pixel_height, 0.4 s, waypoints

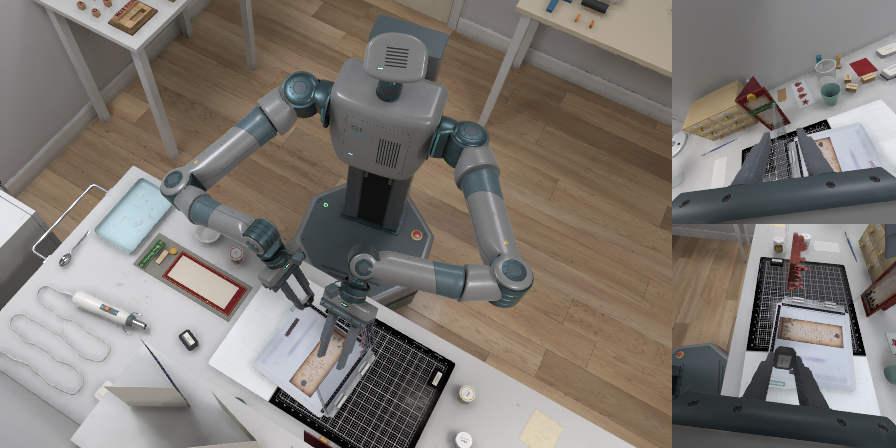R -20 1543 583, 41 86 -31, -59 -1 -81, 35. L 52 1418 388, -25 70 -67, -78 27 57, 48. Base. Camera 1676, 4 88 47, 100 -4 0

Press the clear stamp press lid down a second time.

R267273141501500501491 L298340196496500495500 B500500500
